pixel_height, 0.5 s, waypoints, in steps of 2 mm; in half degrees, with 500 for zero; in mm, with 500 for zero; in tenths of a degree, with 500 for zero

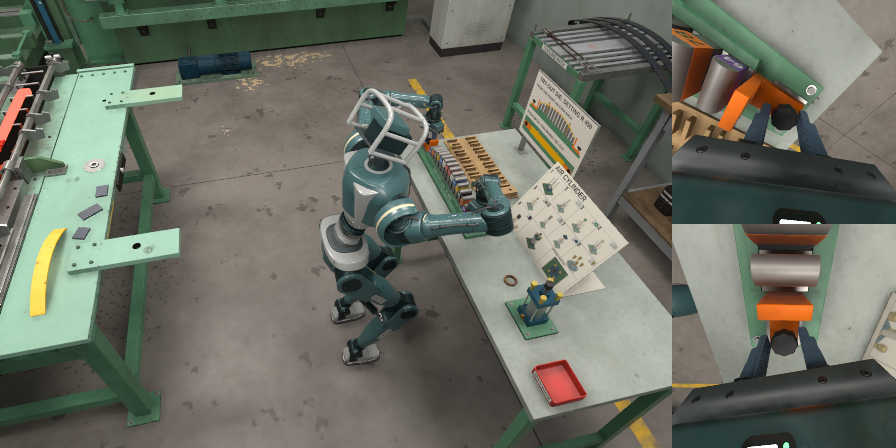R 550 1324 1237, 0 100 -1, 90 0 44, 40. L 434 1322 1769, 0 100 0, -56 0 83, 37. Base. Camera 2229, -1 73 68, 100 1 0

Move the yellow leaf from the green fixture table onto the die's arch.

R477218462500499500504 L429139457501501500507 B500500500
